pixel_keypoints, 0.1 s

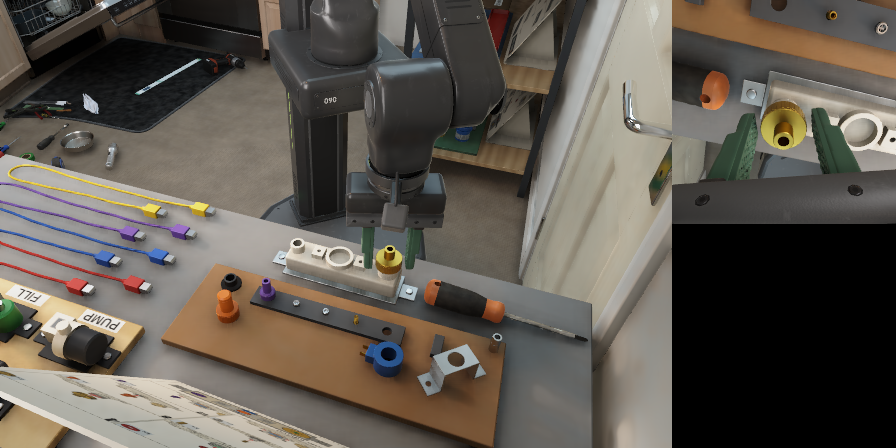R 68 43 646, 1 74 67, -100 -1 3, 42. Camera 527, 0 -74 -67

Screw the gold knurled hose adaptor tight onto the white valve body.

R559438499561549500544549498
